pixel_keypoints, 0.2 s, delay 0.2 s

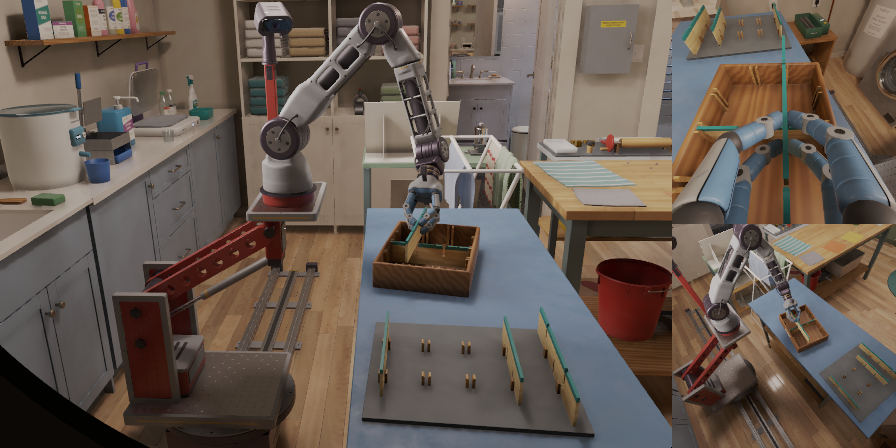R 220 4 1535, -22 83 -51, -96 -8 28, 0, tips 18 -6 146, 18 9 146, -18 9 146, -18 -6 146. Base. Camera 620, -2 -94 -33

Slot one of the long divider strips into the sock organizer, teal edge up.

R588448502586504503578503503t500512494i500481490m500482491r500519490
